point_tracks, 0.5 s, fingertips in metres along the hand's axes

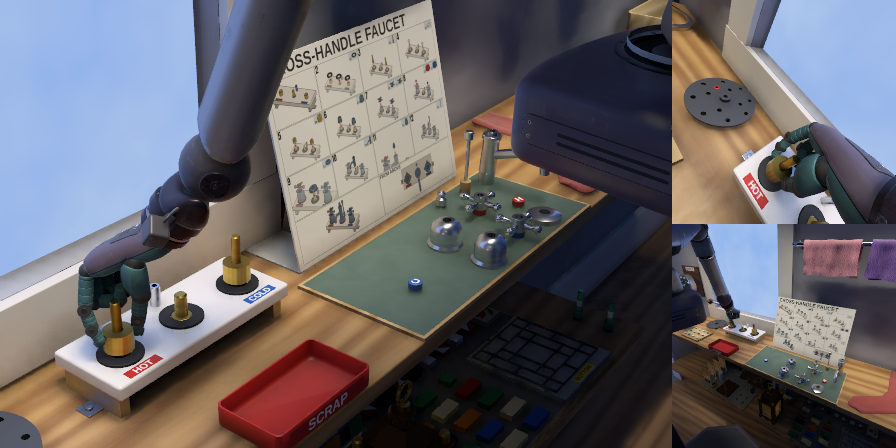R -250 122 1157, -4 92 38, -98 -12 18, 7, tips -3 31 124, 31 62 126, 6 44 70, -10 42 62, -22 40 55. Base. Camera 734, 1 -88 -47
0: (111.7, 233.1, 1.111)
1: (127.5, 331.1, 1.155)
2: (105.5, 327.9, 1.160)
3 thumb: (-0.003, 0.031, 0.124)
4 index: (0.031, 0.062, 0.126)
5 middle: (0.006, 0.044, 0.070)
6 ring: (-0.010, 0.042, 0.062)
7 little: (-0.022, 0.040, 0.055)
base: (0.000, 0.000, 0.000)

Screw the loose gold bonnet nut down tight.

0: (111.6, 232.8, 1.111)
1: (130.7, 331.3, 1.154)
2: (102.3, 327.1, 1.161)
3 thumb: (-0.002, 0.025, 0.124)
4 index: (0.032, 0.068, 0.126)
